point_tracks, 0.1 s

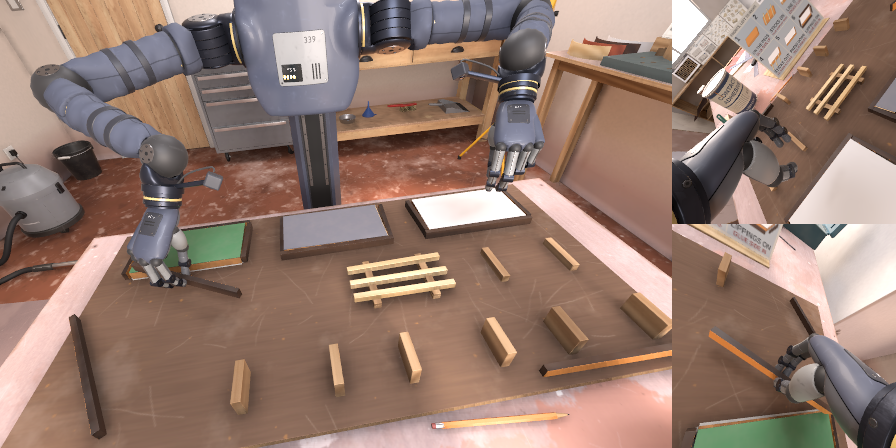R -294 98 580, 8 73 68, -28 67 -69, 6, tips 15 37 124, 24 58 125, 6 57 125, -10 43 56, -22 41 51. L 301 -87 585, 6 78 62, 23 -62 75, 31, tips 15 -24 124, 24 -70 125, 6 -70 125, -10 -40 66, -21 -39 60. Base. Camera 482, -6 -78 -63
0: (149.5, 229.2, 0.499)
1: (184.6, 269.3, 0.589)
2: (176.1, 279.8, 0.571)
3: (0.015, 0.037, 0.124)
4: (0.024, 0.058, 0.125)
5: (0.006, 0.057, 0.125)
6: (-0.010, 0.043, 0.056)
7: (-0.022, 0.041, 0.051)
10: (511.1, 114.7, 0.510)
11: (490.1, 170.8, 0.604)
12: (494.2, 184.4, 0.565)
13: (0.015, -0.024, 0.124)
14: (0.024, -0.070, 0.125)
15: (0.006, -0.070, 0.125)
16: (-0.010, -0.040, 0.066)
17: (-0.021, -0.039, 0.060)
base: (0.000, 0.000, 0.000)

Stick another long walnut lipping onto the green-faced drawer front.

0: (148.4, 227.9, 0.510)
1: (181.0, 268.5, 0.598)
2: (176.0, 276.8, 0.584)
3: (0.016, 0.053, 0.119)
4: (0.023, 0.051, 0.123)
5: (0.005, 0.049, 0.122)
7: (-0.021, 0.041, 0.051)
10: (511.1, 114.7, 0.510)
11: (490.1, 170.7, 0.604)
12: (494.2, 184.4, 0.565)
13: (0.015, -0.024, 0.125)
